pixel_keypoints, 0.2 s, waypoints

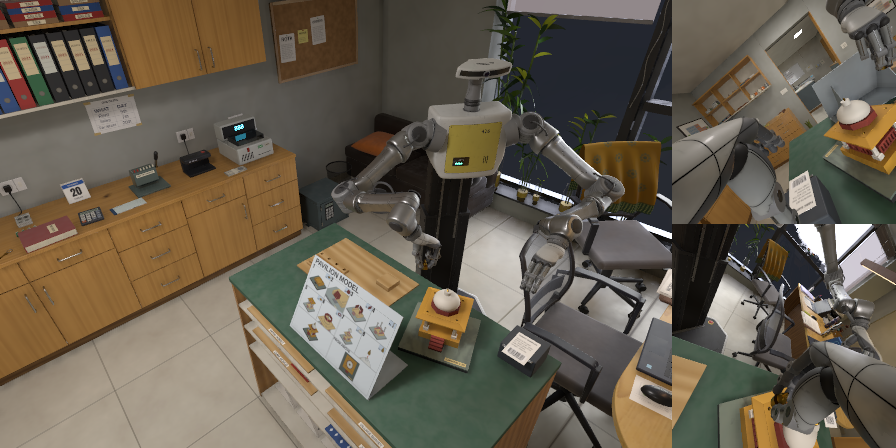R 318 144 1452, 5 91 41, 95 -17 26, 12, tips 16 35 134, 26 62 136, 7 63 135, -11 47 60. L 647 198 1354, -24 93 26, 64 -5 77, 104, tips 9 10 133, 25 -112 135, 6 -113 135, -11 -113 131. Base. Camera 1183, -5 -83 -56

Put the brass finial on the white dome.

R597517478593564481598561481t500512497i498493498m500496498r500500500 L706538500697583500687592500t500500500i500500500m500500500 B501500500
